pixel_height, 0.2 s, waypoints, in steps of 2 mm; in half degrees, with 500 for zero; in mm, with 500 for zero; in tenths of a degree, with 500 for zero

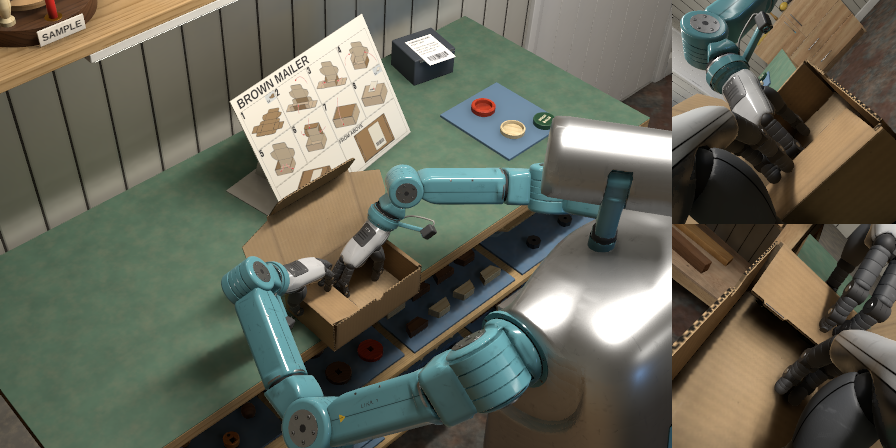R 37 1400 1286, -1 100 0, -85 -1 -53, 56, tips 15 11 124, 22 82 126, 4 83 125. L -53 1352 1208, 11 96 26, -69 26 -68, 55, tips 15 -10 124, 21 -79 125, 4 -80 125. Base. Camera 2197, 0 69 72, 100 1 0

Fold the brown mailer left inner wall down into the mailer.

R361288390501500496498t501503500i500499500m500502501 L310299418495499511491t500492500i500503500m500501500 B500500500
